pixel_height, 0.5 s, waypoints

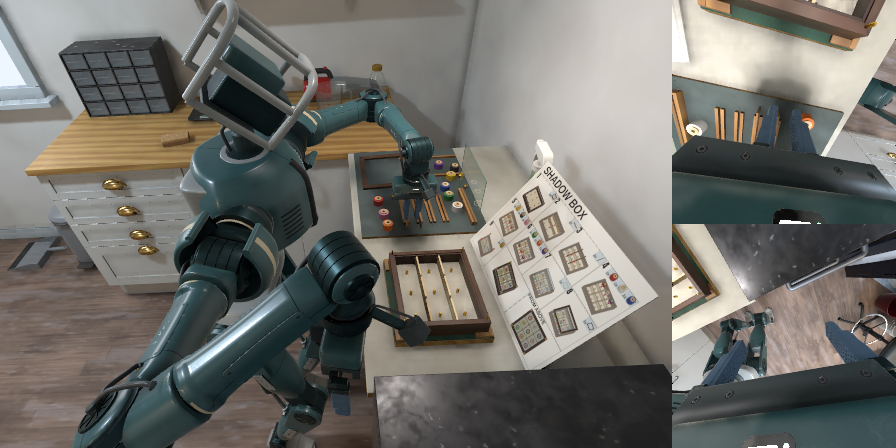R -7 524 285, 0 100 1, -17 1 -99, 110. L 175 734 847, 0 100 0, -100 0 -2, 19. Base. Camera 834, -3 67 74, 100 5 0

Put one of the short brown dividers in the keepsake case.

R348364309500500500500 L404192085500499500500 B500500500
